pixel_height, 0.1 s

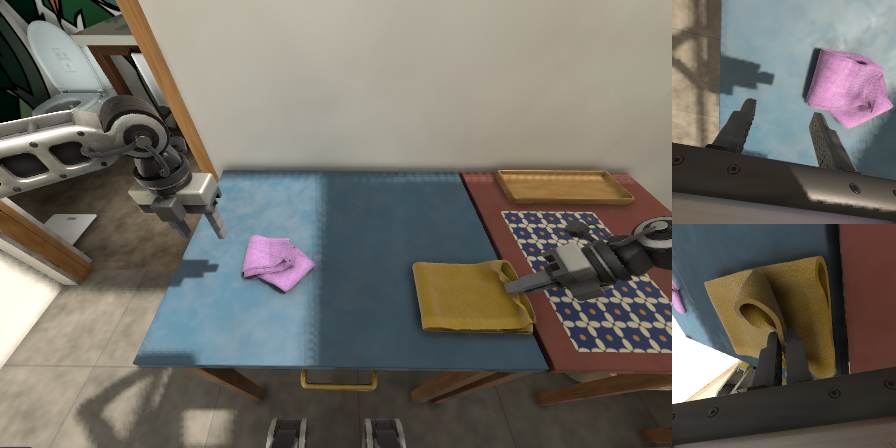R 346 458 220, -64 77 3, 77 64 -4, 6. L -250 374 297, 0 100 0, 100 0 -2, 58. Base. Head 0 50. Camera 623, 0 77 64, 100 0 0

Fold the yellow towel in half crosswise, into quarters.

R515292150500500503498 L202230249 B500500500 E500500
